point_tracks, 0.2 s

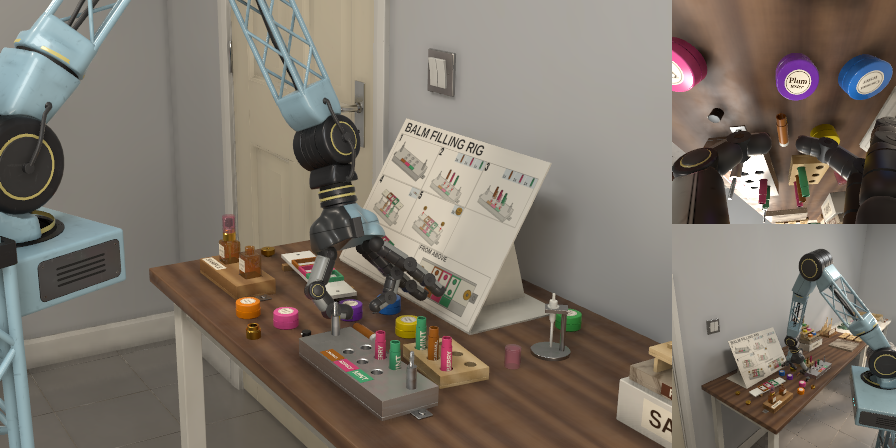R 42 143 1624, 20 98 -2, 92 -19 33, 28, tips 0 -27 158, 30 120 161, 0 25 160, -30 124 157. Base. Camera 1452, 0 -96 -30
0: (345.8, 238.9, 1.626)
1: (347.3, 315.9, 1.616)
2: (375.1, 309.3, 1.632)
3: (0.000, -0.027, 0.158)
4: (0.030, 0.120, 0.161)
5: (0.000, 0.025, 0.160)
6: (-0.030, 0.124, 0.157)
base: (0.000, 0.000, 0.000)

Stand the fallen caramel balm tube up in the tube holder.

0: (345.5, 246.1, 1.629)
1: (347.0, 323.1, 1.619)
2: (374.8, 316.4, 1.635)
4: (0.030, 0.125, 0.156)
